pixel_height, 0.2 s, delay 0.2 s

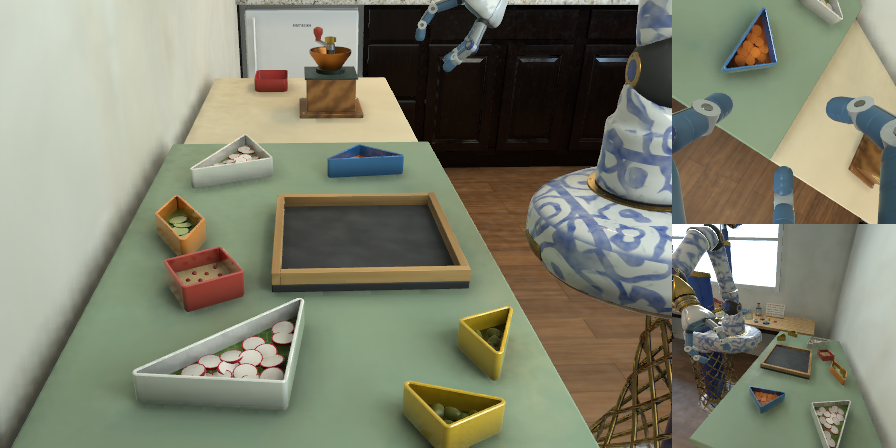R 198 237 1251, -63 77 8, -20 -26 94, 80, tips 0 -53 147, 40 22 147, -39 22 147. Base. Camera 459, 0 43 90, 100 -1 0

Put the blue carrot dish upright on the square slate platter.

R392068193521516472466t500517499i482491499m517491499 B500500500
